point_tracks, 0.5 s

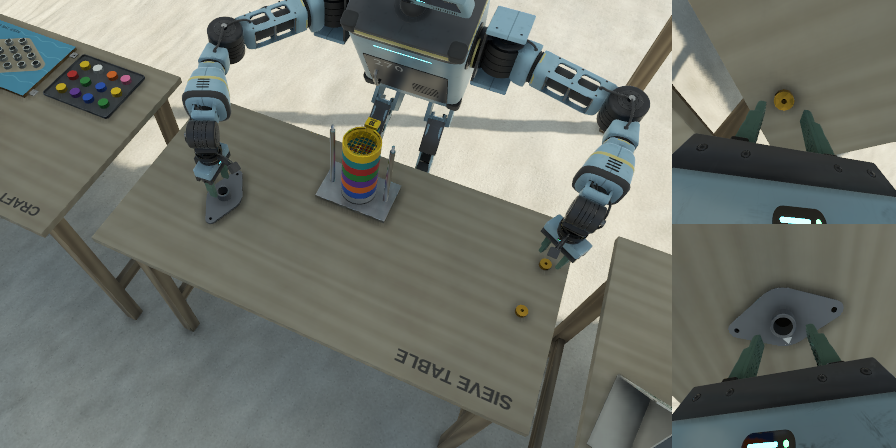R -333 -115 1441, 0 52 85, -35 80 -49, 60. L 575 86 1347, -1 52 85, -55 -72 43, 49. Base. Camera 1241, 1 -52 -85
0: (209.5, 155.9, 1.339)
1: (224.6, 172.3, 1.461)
2: (211.7, 193.6, 1.421)
10: (568.9, 232.6, 1.245)
11: (541.4, 245.8, 1.362)
12: (560.4, 265.1, 1.332)
base: (0.000, 0.000, 0.000)

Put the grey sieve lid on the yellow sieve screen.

0: (212.6, 161.1, 1.354)
1: (227.2, 176.7, 1.476)
2: (214.3, 197.8, 1.437)
10: (568.9, 232.6, 1.245)
11: (541.4, 245.8, 1.362)
12: (560.4, 265.2, 1.332)
